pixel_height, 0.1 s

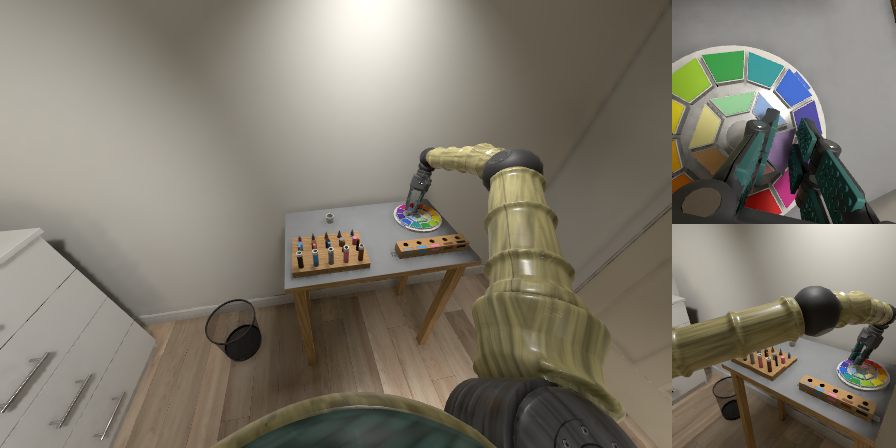R 351 602 879, -26 92 -30, -92 -14 35, 22. Camera 667, -1 62 78, 100 1 0

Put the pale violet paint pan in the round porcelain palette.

R410206065500500500492
